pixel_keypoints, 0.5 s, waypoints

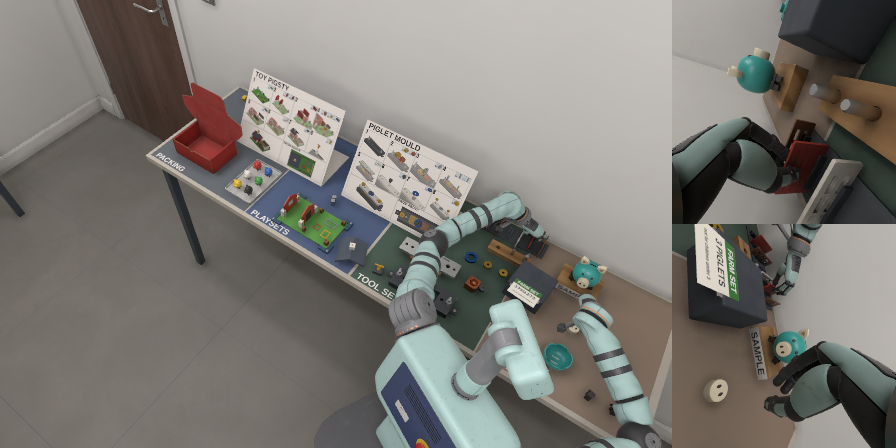R 727 261 1444, 41 55 73, 19 -83 53, 14, tips 13 26 105, 17 53 105, 3 53 106. L 678 47 1709, 31 34 89, -78 -43 44, 0, tips 13 -33 104, 18 -45 105, 3 -45 105. Base. Camera 1420, 2 -60 -80

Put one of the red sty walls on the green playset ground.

R746605500749643498748623501t499500500i500500500m500500500 L696501498t502484494i499509496m501506497 B500500500
